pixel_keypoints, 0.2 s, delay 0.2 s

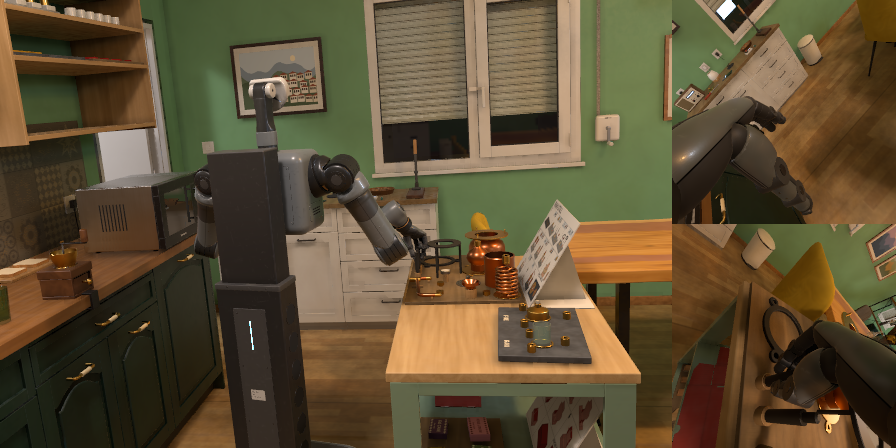R 312 125 2392, 25 97 4, 65 -20 74, 9, tips 17 32 124, 24 57 125, 6 56 125, -13 40 66. L -340 -61 2526, 8 98 20, -44 22 -87, 96, tips 17 13 122, 29 -106 123, 6 -107 125, -18 -107 121. Base. Camera 1464, -8 -98 -20

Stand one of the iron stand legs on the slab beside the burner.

R573500499579546501581544498t501509498i500496499m500496498r500500495 L412432500
